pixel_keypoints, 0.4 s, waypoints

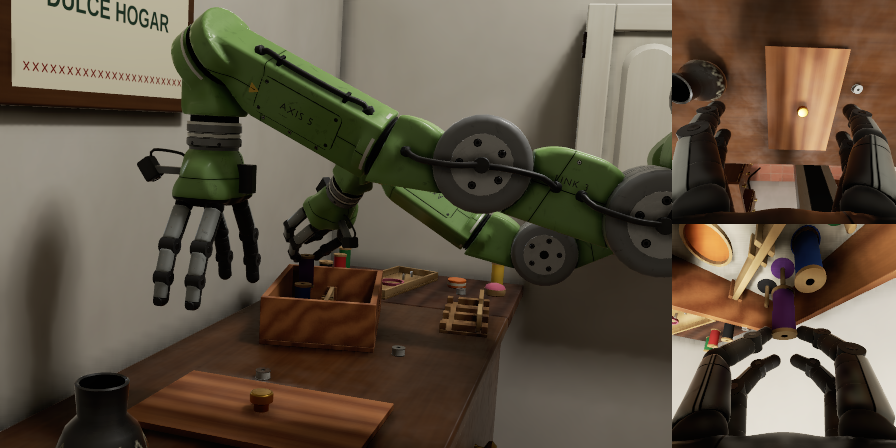R -56 41 1390, -43 60 68, -83 4 -56, 25, tips 18 -19 147, 18 21 146, -18 15 145, -18 -12 145. L -141 65 861, -5 99 14, 31 -12 94, 126, tips 18 74 147, 18 -74 147, -18 -74 147, -18 74 147. Base. Camera 359, 5 -99 -14

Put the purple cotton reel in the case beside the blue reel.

R496495503475553500461555506t500504499i500494498m500500500r500499500 L377426500402568500342605500 B500500500
